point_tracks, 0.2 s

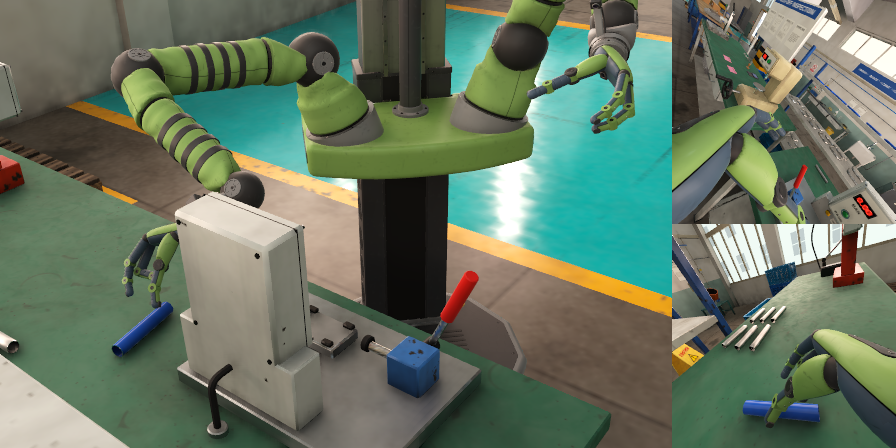R -340 124 1402, -35 92 -16, -84 -23 50, 32, tips 15 7 146, 15 73 144, 6 34 80. L 359 -184 1242, -78 58 -22, -52 -43 73, 118, tips 15 27 141, 23 -110 144, 6 -110 144. Camera 859, -5 -87 -50
0: (168.9, 230.2, 1.421)
1: (153.6, 297.0, 1.389)
2: (132.6, 289.0, 1.415)
3: (0.015, 0.007, 0.146)
4: (0.015, 0.073, 0.144)
5: (0.006, 0.034, 0.080)
10: (618.0, 64.7, 1.268)
11: (532.8, 92.2, 1.293)
12: (597.7, 120.7, 1.192)
13: (0.015, 0.027, 0.141)
14: (0.023, -0.110, 0.144)
15: (0.006, -0.110, 0.144)

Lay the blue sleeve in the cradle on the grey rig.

0: (168.6, 237.4, 1.422)
1: (152.3, 304.1, 1.391)
2: (132.3, 296.0, 1.416)
3: (0.015, 0.009, 0.147)
5: (0.006, 0.033, 0.081)
10: (618.0, 64.8, 1.269)
11: (532.8, 92.2, 1.293)
12: (597.6, 120.7, 1.192)
